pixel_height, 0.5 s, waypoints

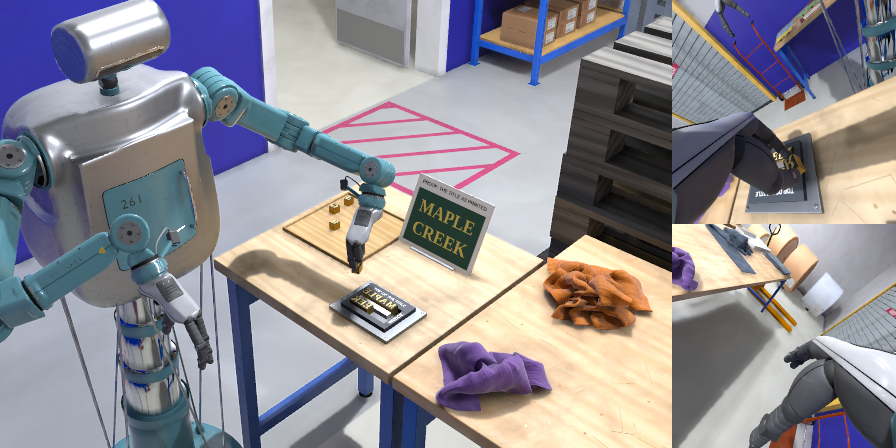R -276 995 1146, 0 100 0, 71 0 -71, 96, tips 15 -12 123, 21 106 124, 4 106 125. L 40 1181 1650, 0 100 0, 33 0 94, 9, tips 15 -30 124, 16 -64 125, 7 -44 63. Base. Camera 1274, -1 54 84, 100 1 0

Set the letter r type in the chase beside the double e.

R185343279500500500500 L371288084500541500491t501489497i502511497m500500500 B500500500
